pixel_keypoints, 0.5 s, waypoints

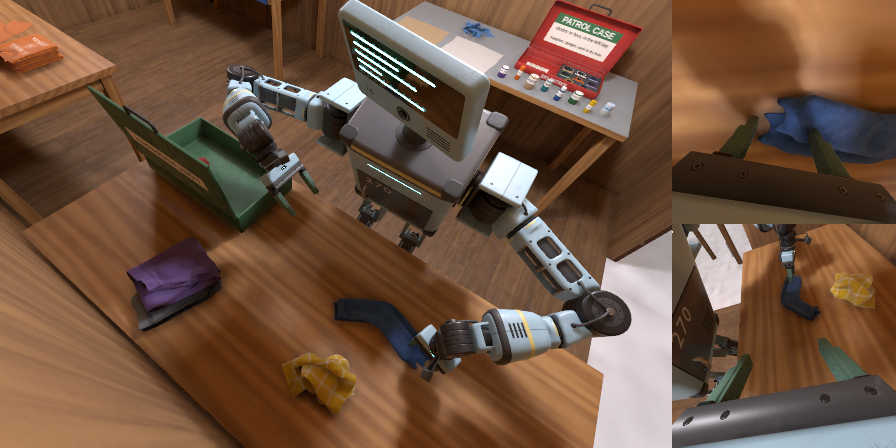R -92 -65 890, 56 76 32, -58 64 -50, 91. L 247 375 908, -16 52 84, -60 -73 33, 69. Base. Camera 941, 11 -58 -81

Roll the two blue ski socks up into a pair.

R440411500 L602683504 B500500500
